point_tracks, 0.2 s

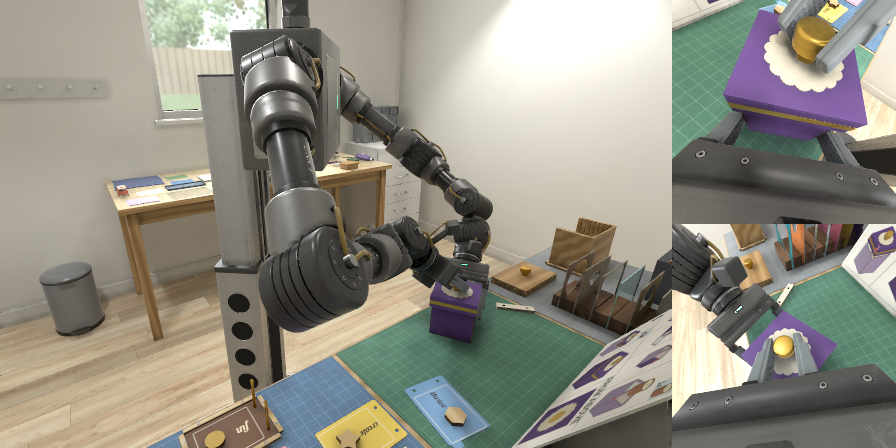R 270 131 801, 71 48 52, 41 32 -86, 26. L 286 202 861, -33 85 -42, -90 -15 42, 91. Base. Camera 524, -1 -94 -35
0: (425.4, 258.7, 0.739)
1: (449.7, 277.4, 0.820)
2: (464.2, 287.0, 0.781)
10: (464.7, 263.0, 0.911)
11: (431.9, 302.4, 0.884)
12: (480.1, 313.9, 0.838)
base: (0.000, 0.000, 0.000)

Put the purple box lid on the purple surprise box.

0: (425.2, 261.4, 0.741)
1: (453.5, 282.5, 0.811)
2: (459.7, 286.7, 0.794)
10: (464.7, 262.9, 0.911)
11: (432.4, 302.4, 0.884)
12: (479.6, 313.7, 0.838)
